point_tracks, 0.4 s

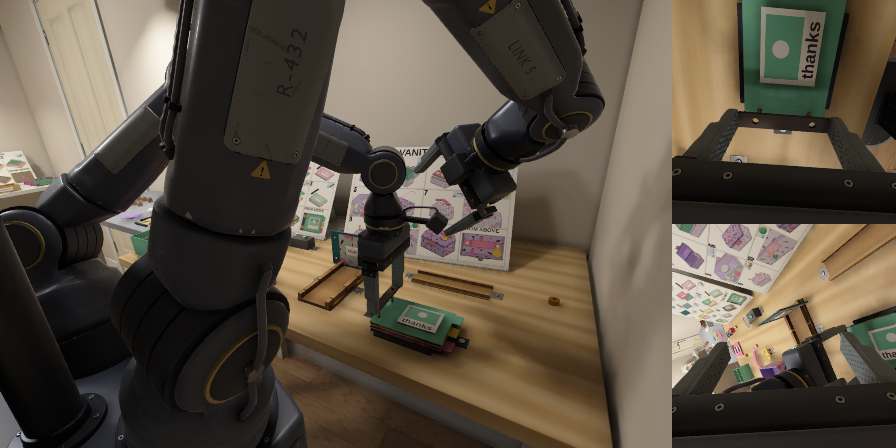R 170 -45 530, -29 40 87, 34 89 -30, 110. L 91 124 571, 7 94 33, -56 31 -77, 89. Base. Camera 369, -7 -94 -33
0: (486.4, 154.6, 0.425)
1: (419.9, 164.2, 0.549)
2: (453.5, 231.3, 0.511)
10: (383.9, 229.5, 0.532)
11: (370.7, 306.9, 0.529)
12: (397.4, 278.0, 0.613)
base: (0.000, 0.000, 0.000)

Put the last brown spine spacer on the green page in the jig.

0: (486.4, 154.5, 0.425)
1: (419.9, 164.1, 0.549)
2: (453.5, 231.3, 0.511)
10: (385.4, 237.9, 0.537)
11: (373.3, 313.5, 0.537)
12: (398.0, 285.6, 0.616)
